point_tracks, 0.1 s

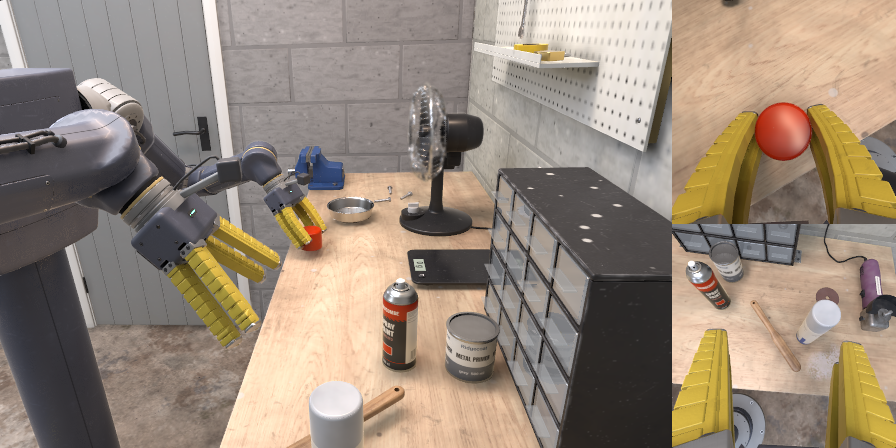R -89 91 569, 69 68 24, -5 39 -92, 110. L -61 36 1233, 56 83 3, -47 35 -81, 54. Camera 553, -3 -92 -39
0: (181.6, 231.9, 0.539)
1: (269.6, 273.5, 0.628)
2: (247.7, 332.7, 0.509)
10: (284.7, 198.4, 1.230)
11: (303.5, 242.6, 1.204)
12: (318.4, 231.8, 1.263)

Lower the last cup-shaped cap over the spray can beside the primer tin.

0: (181.7, 232.0, 0.539)
1: (269.7, 273.6, 0.628)
2: (247.9, 332.8, 0.509)
10: (286.2, 190.5, 1.192)
11: (307.4, 234.7, 1.172)
12: (319.4, 226.1, 1.219)
